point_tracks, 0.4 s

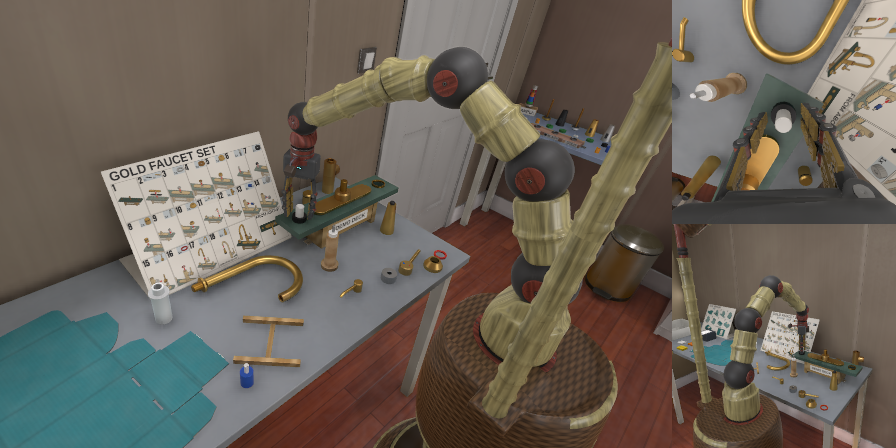R -106 -41 1226, -9 81 57, -95 -23 18, 55. Base. Camera 818, 9 -81 -57
0: (300.4, 172.4, 1.157)
1: (310.8, 211.8, 1.219)
2: (286.6, 205.9, 1.232)
base: (0.000, 0.000, 0.000)

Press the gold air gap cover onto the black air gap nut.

0: (303.1, 150.9, 1.149)
1: (313.9, 191.7, 1.211)
2: (288.7, 185.8, 1.225)
